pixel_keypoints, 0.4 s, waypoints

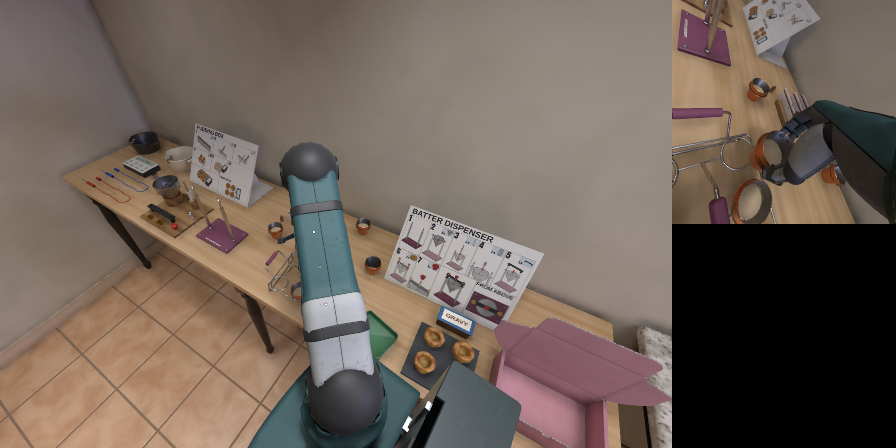R -120 69 1054, 0 71 71, -21 -69 69, 50, tips 15 13 124, 21 78 125, 4 78 126. Base. Head -52 45. Camera 935, 0 -71 -71

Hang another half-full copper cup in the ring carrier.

R455499503459541508456524497t501513499i500491499m500495499 B499500500 E500500
